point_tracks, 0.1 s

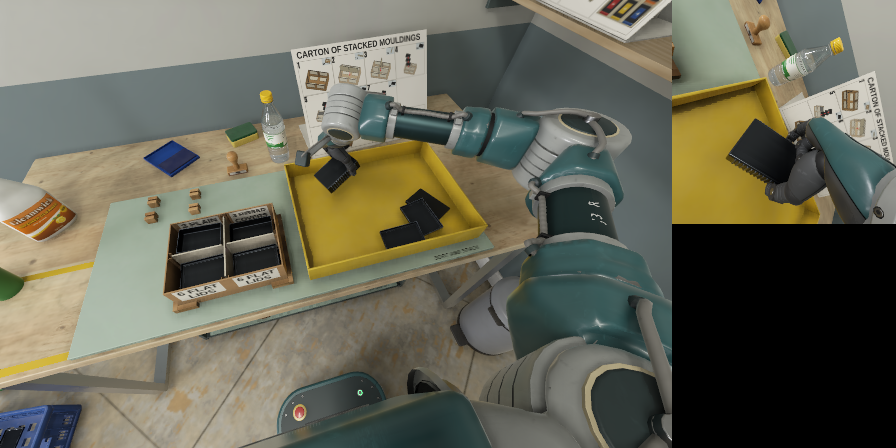R 18 -152 654, 37 43 82, -57 -60 57, 43, tips 16 9 125, 15 88 126, 6 45 63, -10 42 56, -22 42 51. Base. Camera 581, 0 -56 -83
0: (322.5, 127.6, 0.555)
1: (349.5, 168.5, 0.636)
2: (335.0, 156.9, 0.672)
3: (0.016, 0.009, 0.125)
4: (0.015, 0.088, 0.126)
5: (0.006, 0.045, 0.063)
6: (-0.010, 0.042, 0.056)
7: (-0.022, 0.042, 0.051)
base: (0.000, 0.000, 0.000)

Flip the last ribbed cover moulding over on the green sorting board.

0: (293.2, 127.0, 0.568)
1: (327.7, 162.0, 0.647)
2: (320.8, 151.6, 0.675)
3: (0.016, 0.021, 0.124)
4: (0.016, 0.075, 0.126)
7: (-0.021, 0.041, 0.052)
